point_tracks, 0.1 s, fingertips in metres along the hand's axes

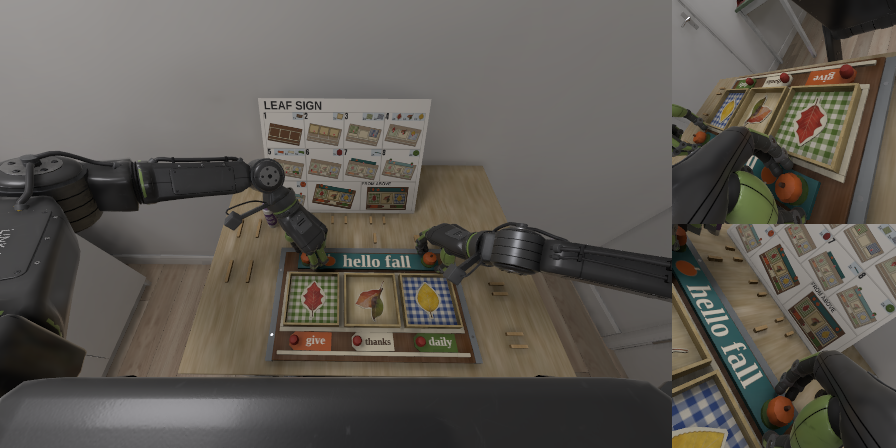R 230 84 617, 0 57 82, -45 -73 51, 40, tips 15 19 124, 24 74 125, 6 74 125, -10 40 66, -22 39 59. L -72 77 619, -1 54 84, -76 -55 34, 41, tips 15 -19 125, 24 -75 125, 6 -74 125, -10 -40 66, -21 -39 59. Base. Head 0 56. Camera 1405, 0 -56 -83
0: (447.6, 230.6, 0.519)
1: (437.8, 267.7, 0.602)
2: (422.0, 247.9, 0.632)
3 thumb: (0.015, 0.019, 0.124)
4 index: (0.024, 0.074, 0.125)
5 middle: (0.006, 0.074, 0.125)
6 ring: (-0.010, 0.040, 0.066)
7 little: (-0.022, 0.039, 0.059)
10: (300.3, 229.1, 0.518)
11: (296.7, 247.5, 0.629)
12: (314.8, 262.2, 0.609)
13 thumb: (0.015, -0.019, 0.125)
14 index: (0.024, -0.075, 0.125)
15 middle: (0.006, -0.074, 0.125)
16 ring: (-0.010, -0.040, 0.066)
17 little: (-0.021, -0.039, 0.059)
base: (0.000, 0.000, 0.000)
head: (0.000, 0.976)

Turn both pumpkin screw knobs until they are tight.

0: (448.2, 229.9, 0.518)
1: (440.5, 265.4, 0.604)
2: (419.9, 249.0, 0.630)
3 thumb: (0.015, 0.018, 0.124)
7 little: (-0.022, 0.040, 0.060)
10: (300.1, 229.0, 0.518)
11: (294.7, 249.9, 0.626)
12: (316.6, 259.8, 0.612)
13 thumb: (0.015, -0.018, 0.125)
15 middle: (0.006, -0.075, 0.125)
17 little: (-0.022, -0.040, 0.059)
head: (0.002, 0.977)
